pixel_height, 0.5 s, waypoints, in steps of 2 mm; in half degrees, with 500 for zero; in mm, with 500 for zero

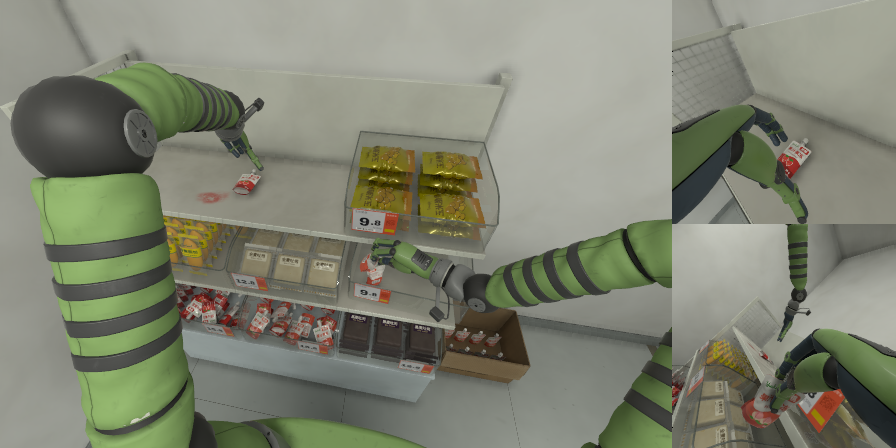R 106 597 469, -50 65 56, -62 -73 29, 7, tips 14 23 146, 23 44 144, 6 45 144. L -253 487 743, 20 95 23, 73 1 -69, 92, tips 14 12 143, 23 -94 144, 6 -94 144. Camera 1648, 0 71 70, 100 0 0

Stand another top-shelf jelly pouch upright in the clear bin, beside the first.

R428281482506527489493t501503500i499498499m500499499 L242172536468434517499t500499500i500500500m500500501
